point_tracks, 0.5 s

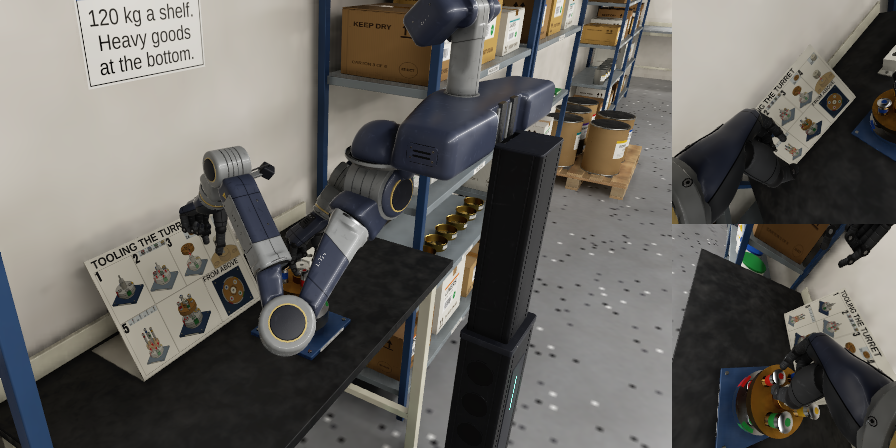R -76 108 1342, -2 90 43, -90 16 -40, 16, tips 15 25 124, 15 66 126, 7 45 63, -10 43 56, -22 42 51. L -258 41 1165, -2 90 44, 64 35 -69, 24, tips 15 -19 125, 15 -74 125, 6 -43 74, -10 -40 66, -21 -39 60. Base. Camera 892, 2 -90 -44
0: (303.2, 222.9, 1.291)
1: (310.1, 266.5, 1.350)
2: (296.3, 269.4, 1.335)
3: (0.015, 0.025, 0.124)
4: (0.015, 0.066, 0.126)
5: (0.007, 0.045, 0.063)
6: (-0.010, 0.043, 0.056)
7: (-0.022, 0.042, 0.051)
10: (206.8, 189.2, 1.112)
11: (216.4, 246.5, 1.149)
12: (206.2, 238.6, 1.180)
13: (0.015, -0.019, 0.125)
14: (0.015, -0.074, 0.125)
15: (0.006, -0.043, 0.074)
16: (-0.010, -0.040, 0.066)
17: (-0.021, -0.039, 0.060)
base: (0.000, 0.000, 0.000)

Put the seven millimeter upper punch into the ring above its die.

0: (313.5, 194.3, 1.307)
1: (320.8, 238.5, 1.367)
2: (305.4, 241.4, 1.351)
3: (0.015, 0.022, 0.124)
4: (0.015, 0.072, 0.126)
5: (0.006, 0.044, 0.074)
6: (-0.010, 0.041, 0.062)
7: (-0.021, 0.039, 0.058)
10: (206.8, 189.1, 1.112)
11: (216.5, 246.4, 1.149)
12: (206.2, 238.5, 1.180)
15: (0.006, -0.044, 0.073)
